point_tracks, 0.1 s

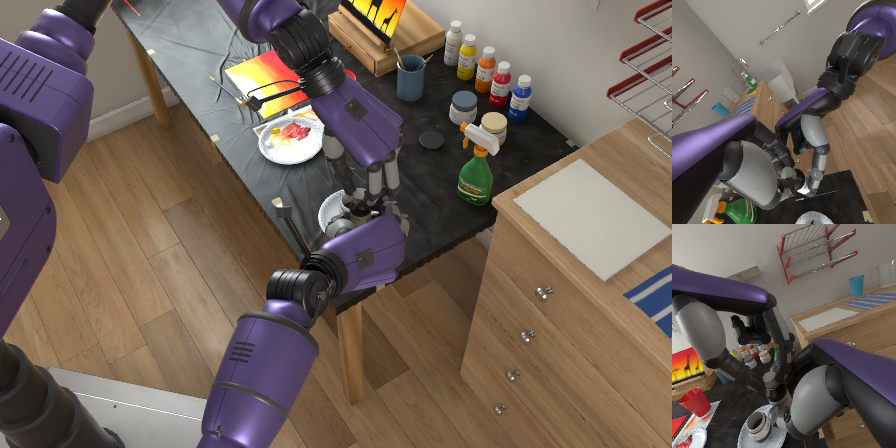R 54 -17 1443, -9 -29 95, 99 -17 4, 38, tips 26 49 217, 41 113 219, 11 114 219, -17 75 98, -39 73 89. L 49 -67 1393, 5 60 80, -78 -48 40, 19, tips 27 -59 217, 41 -104 219, 11 -103 218, -18 -75 98, -39 -73 89. Camera 1339, -5 -60 -80
0: (367.7, 231.9, 1.329)
1: (346.9, 217.1, 1.442)
2: (373.7, 212.6, 1.444)
3: (0.026, 0.049, 0.217)
4: (0.041, 0.113, 0.219)
5: (0.011, 0.114, 0.219)
6: (-0.017, 0.075, 0.098)
7: (-0.039, 0.073, 0.089)
10: (357.5, 151.1, 1.297)
11: (351.2, 186.4, 1.401)
12: (366.1, 195.1, 1.386)
13: (0.027, -0.059, 0.217)
14: (0.041, -0.104, 0.219)
15: (0.011, -0.103, 0.218)
16: (-0.018, -0.075, 0.098)
17: (-0.039, -0.073, 0.089)

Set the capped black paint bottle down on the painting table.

0: (367.8, 231.8, 1.329)
1: (350.2, 216.5, 1.442)
2: (370.4, 213.1, 1.444)
3: (0.028, 0.072, 0.211)
4: (0.040, 0.100, 0.215)
5: (0.011, 0.106, 0.216)
6: (-0.018, 0.075, 0.098)
7: (-0.038, 0.073, 0.089)
10: (358.5, 149.8, 1.297)
11: (355.8, 186.8, 1.398)
12: (363.4, 193.4, 1.386)
13: (0.028, -0.082, 0.209)
14: (0.039, -0.090, 0.215)
15: (0.010, -0.094, 0.215)
16: (-0.018, -0.076, 0.097)
17: (-0.038, -0.073, 0.089)
